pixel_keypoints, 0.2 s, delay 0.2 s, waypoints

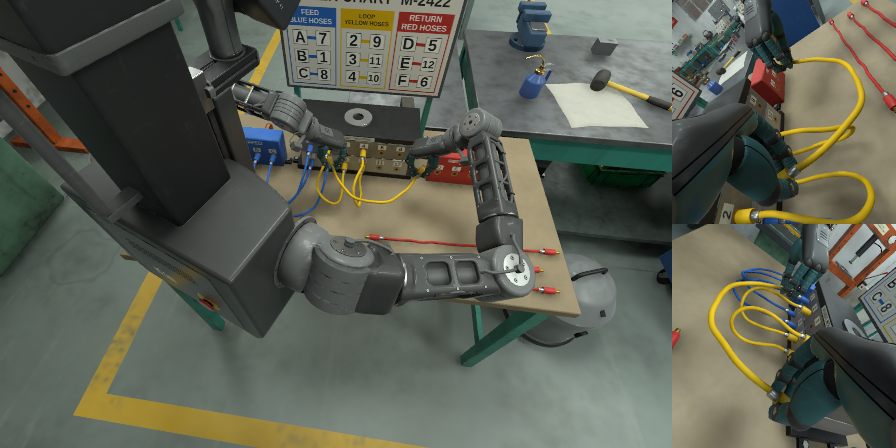R 240 -151 946, 1 52 85, -91 -35 22, 11, tips 15 30 125, 24 56 125, 6 57 125, -10 43 56. L -10 -179 963, 1 52 86, -98 19 -10, 11, tips 14 -31 125, 24 -56 126, 6 -58 126, -10 -43 56. Base. Camera 1652, 0 -58 -82

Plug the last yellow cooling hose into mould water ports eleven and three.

R574363522570409521564407517t501517494i499493498m500493497r500499500 L491351522489396521496397517t502482494i499507497m500507497r500500500 B500500500
